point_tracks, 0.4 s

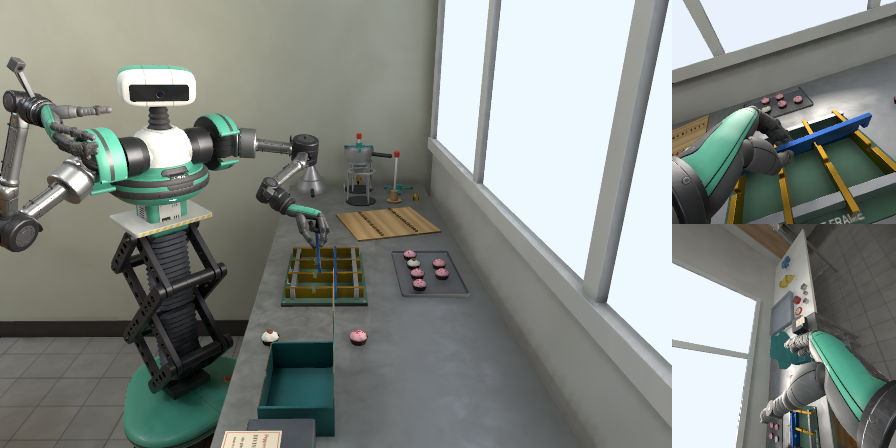R -502 -211 1056, 100 1 8, 5 69 -72, 96, tips 15 -12 123, 21 106 124, 4 106 125, -13 107 122, -28 104 102. L -55 57 1458, 27 96 -9, -96 27 4, 3, tips 15 -38 124, 23 -57 125, 6 -56 125, -10 -43 56, -22 -42 51. Base. Camera 660, 0 -94 -35
0: (38.2, 121.9, 1.046)
1: (105.2, 108.9, 1.097)
2: (89.4, 138.8, 1.014)
3: (0.015, -0.012, 0.123)
4: (0.021, 0.106, 0.124)
5: (0.004, 0.106, 0.125)
6: (-0.013, 0.107, 0.122)
7: (-0.028, 0.104, 0.102)
10: (305.4, 203.2, 1.469)
11: (312.3, 243.6, 1.459)
12: (320.0, 241.4, 1.458)
13: (0.015, -0.038, 0.124)
14: (0.023, -0.057, 0.125)
15: (0.006, -0.056, 0.125)
16: (-0.010, -0.043, 0.056)
17: (-0.022, -0.042, 0.051)
base: (0.000, 0.000, 0.000)

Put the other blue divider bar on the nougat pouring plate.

0: (38.3, 121.8, 1.046)
1: (105.3, 108.8, 1.098)
2: (89.5, 138.7, 1.014)
10: (303.9, 211.5, 1.462)
11: (310.3, 252.1, 1.451)
12: (316.9, 250.5, 1.449)
13: (0.016, -0.052, 0.119)
14: (0.022, -0.050, 0.123)
15: (0.006, -0.049, 0.122)
16: (-0.010, -0.044, 0.056)
17: (-0.021, -0.042, 0.051)
